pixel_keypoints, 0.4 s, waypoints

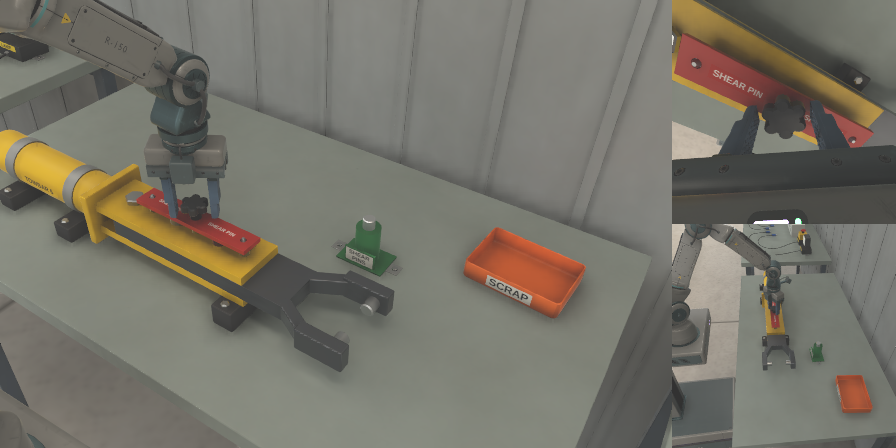R -219 -24 1001, -3 78 63, 100 1 2, 53. Base. Camera 764, 3 -78 -63

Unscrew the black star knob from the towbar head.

R349376500343476500375475501 B500500500
